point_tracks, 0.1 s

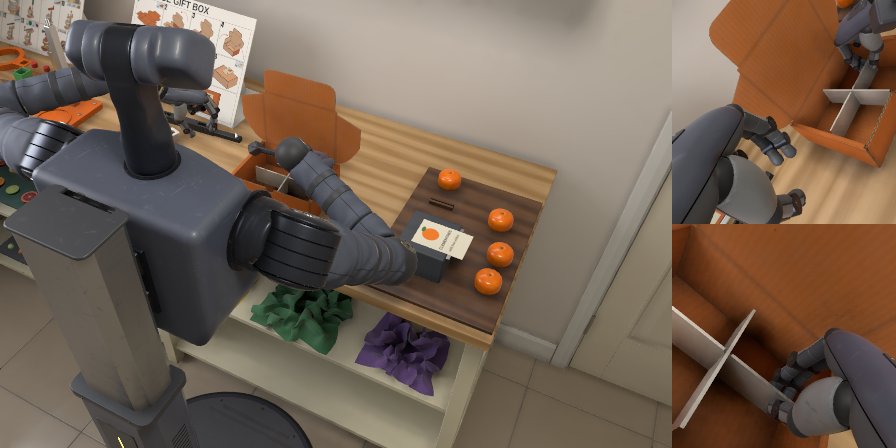R -59 -90 1478, 4 67 74, 36 -70 62, 1, tips 15 38 125, 24 55 126, 7 53 126, -10 43 56, -22 42 51. L -316 -222 1421, 10 66 74, -87 42 -25, 31, tips 15 -24 124, 24 -70 125, 7 -70 125, -10 -40 66, -21 -39 60. Base. Camera 1815, 2 -71 -70
0: (307.2, 148.2, 1.390)
1: (309.2, 188.8, 1.472)
2: (312.5, 183.2, 1.485)
3: (0.015, 0.038, 0.125)
4: (0.024, 0.055, 0.126)
5: (0.007, 0.053, 0.126)
6: (-0.010, 0.043, 0.056)
7: (-0.022, 0.042, 0.051)
10: (185.2, 85.3, 1.332)
11: (189.7, 132.0, 1.415)
12: (209.9, 123.8, 1.427)
13: (0.015, -0.024, 0.124)
14: (0.024, -0.070, 0.125)
15: (0.007, -0.070, 0.125)
16: (-0.010, -0.040, 0.066)
17: (-0.021, -0.039, 0.060)
base: (0.000, 0.000, 0.000)

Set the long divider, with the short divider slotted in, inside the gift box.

0: (307.3, 148.7, 1.391)
1: (308.7, 190.2, 1.471)
2: (313.0, 182.9, 1.488)
3: (0.015, 0.035, 0.125)
4: (0.024, 0.059, 0.126)
5: (0.007, 0.057, 0.126)
6: (-0.011, 0.043, 0.056)
10: (185.3, 85.2, 1.332)
11: (189.8, 131.9, 1.415)
12: (209.9, 123.8, 1.428)
15: (0.006, -0.070, 0.125)
